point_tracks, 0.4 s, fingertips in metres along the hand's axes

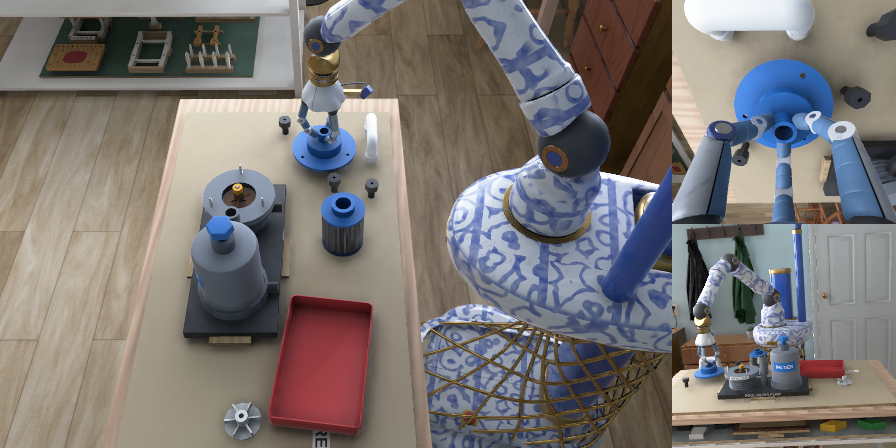R -27 -205 1414, -1 62 78, -51 67 -54, 23, tips 0 -20 146, 17 10 146, -17 10 146. Base. Camera 1874, 0 -62 -78
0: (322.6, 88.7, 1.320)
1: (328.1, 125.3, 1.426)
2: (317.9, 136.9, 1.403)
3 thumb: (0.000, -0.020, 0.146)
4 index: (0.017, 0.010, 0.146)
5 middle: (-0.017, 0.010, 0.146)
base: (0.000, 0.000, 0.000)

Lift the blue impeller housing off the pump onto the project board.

0: (322.9, 98.9, 1.343)
1: (326.6, 136.0, 1.445)
2: (320.0, 143.6, 1.430)
3 thumb: (0.000, -0.002, 0.137)
4 index: (-0.006, -0.004, 0.132)
5 middle: (0.004, -0.005, 0.132)
